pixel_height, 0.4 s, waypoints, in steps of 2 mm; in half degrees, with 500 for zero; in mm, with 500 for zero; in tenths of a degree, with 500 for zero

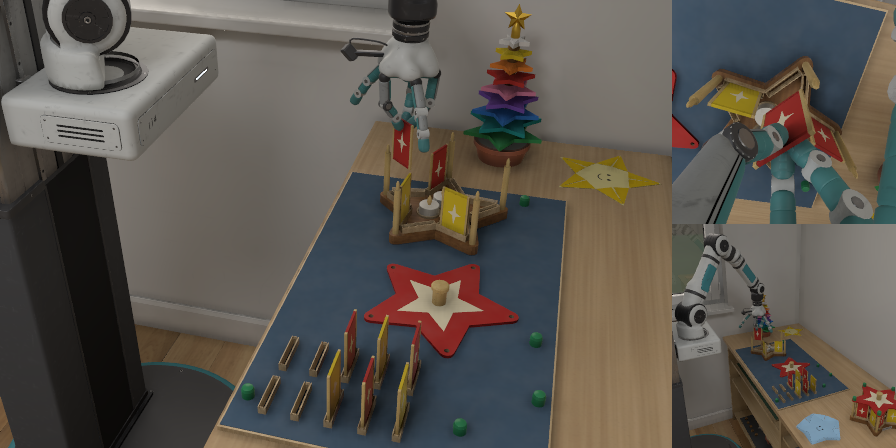R 118 607 1262, -2 100 0, 85 2 52, 3, tips 0 -9 148, 102 -33 138, 6 7 149, -7 8 148, -102 -33 138. Base. Camera 1561, 0 54 84, 100 0 0

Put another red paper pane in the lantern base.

R401153444500500500497t500505498i500500500m495493496r504496497l500500500 B500500500
